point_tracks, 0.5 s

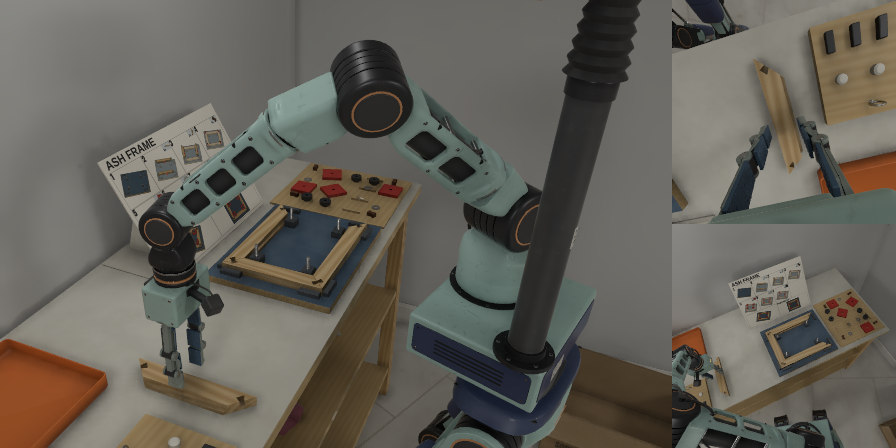R -253 237 998, -4 86 50, -36 46 -81, 47. Base. Camera 772, 4 -86 -50
0: (178.3, 307.1, 0.937)
1: (196.2, 350.9, 1.025)
2: (173.4, 376.8, 0.970)
base: (0.000, 0.000, 0.000)

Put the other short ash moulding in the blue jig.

0: (181.3, 321.2, 0.954)
1: (198.5, 363.1, 1.042)
2: (176.3, 389.3, 0.987)
